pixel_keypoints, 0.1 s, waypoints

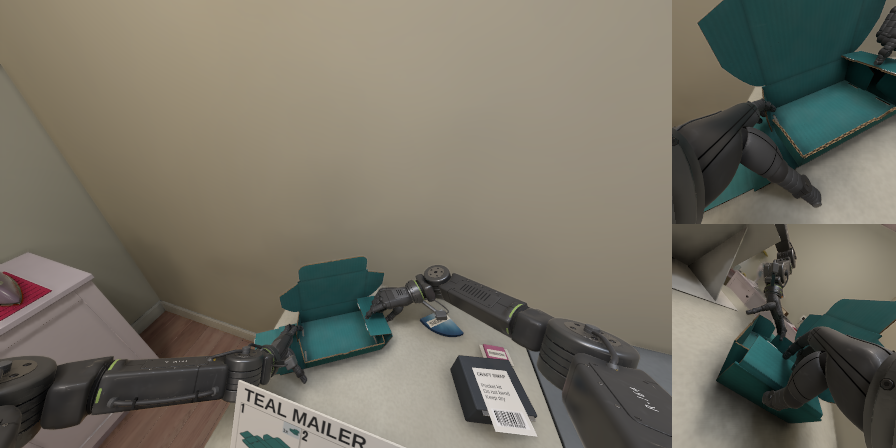R 118 270 643, -48 77 42, -87 -32 -38, 34, tips 13 7 104, 13 72 105, 5 36 63, -8 34 56, -17 33 50. L -90 347 587, 50 70 51, 15 50 -85, 81, tips 19 18 101, 21 -111 89, 2 -116 88, -11 -111 88, -26 -105 70. Base. Camera 1449, 0 -83 -55

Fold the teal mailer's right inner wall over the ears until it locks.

R566602487546645485533641490t501501500i500499500m500500500r500500499l500500499 L436665501466726502465669501t500500500i498500500m501501501r500500500l500500500 B500500500
